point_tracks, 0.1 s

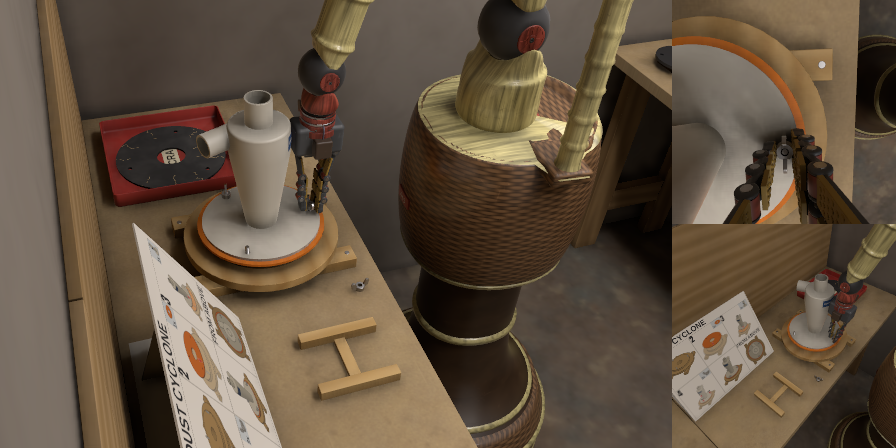R -51 -47 1424, -10 77 64, 94 -14 32, 16. Camera 992, 5 -76 -65
0: (313.7, 147.3, 1.348)
1: (300.0, 199.9, 1.418)
2: (317.7, 197.4, 1.430)

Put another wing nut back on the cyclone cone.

0: (313.7, 147.2, 1.347)
1: (297.0, 200.3, 1.416)
2: (320.5, 197.0, 1.431)
